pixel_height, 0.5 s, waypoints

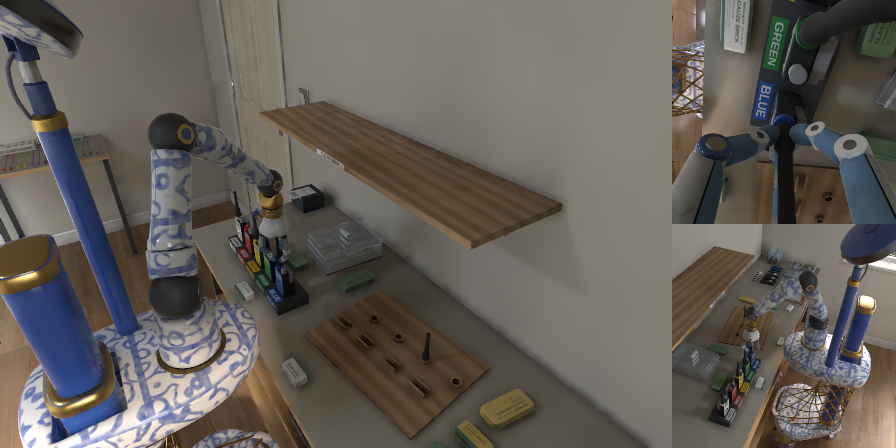R -195 745 1054, 0 100 0, 96 0 27, 13, tips 0 -13 146, 13 7 146, -13 8 146. Base. Camera 915, -1 51 86, 100 2 0

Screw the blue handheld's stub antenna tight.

R278255170501637500487t500513494i483490490m515490491 B500500500
